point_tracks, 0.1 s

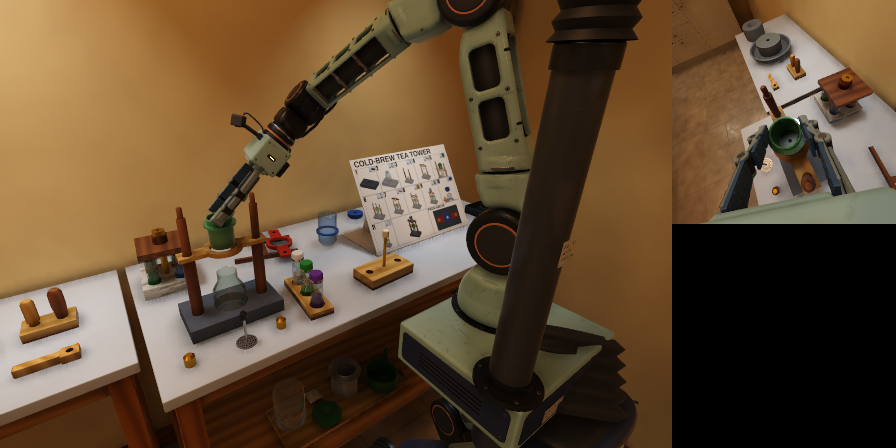R -239 -29 765, -64 76 7, -36 -38 85, 53. Base. Camera 1278, -1 -92 -40
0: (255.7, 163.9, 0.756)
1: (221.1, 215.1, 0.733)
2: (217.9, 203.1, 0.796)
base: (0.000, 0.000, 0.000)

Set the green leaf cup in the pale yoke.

0: (256.3, 170.1, 0.762)
1: (221.7, 220.4, 0.742)
2: (218.8, 209.4, 0.797)
